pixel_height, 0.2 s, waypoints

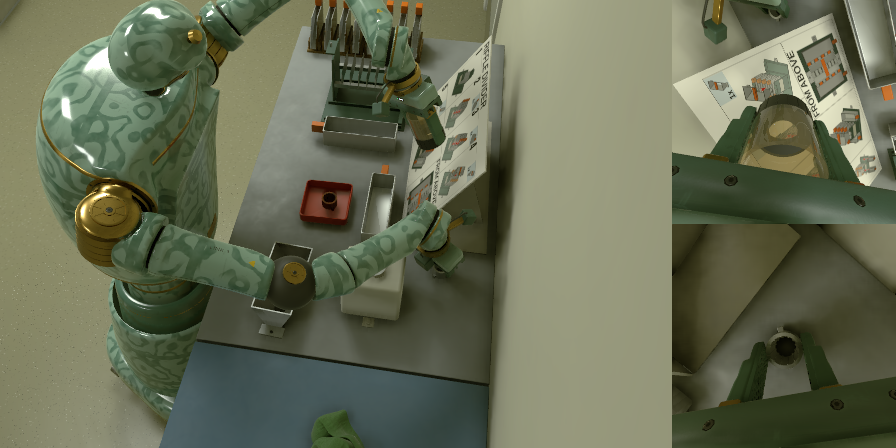R 202 1212 832, 24 95 22, 68 -1 -73, 35. L 165 974 986, 39 91 -14, -57 36 73, 56. Base. Camera 1238, -1 79 62, 100 2 0

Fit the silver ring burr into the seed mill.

R444243103500500501491 L427132265500499500494 B500500500
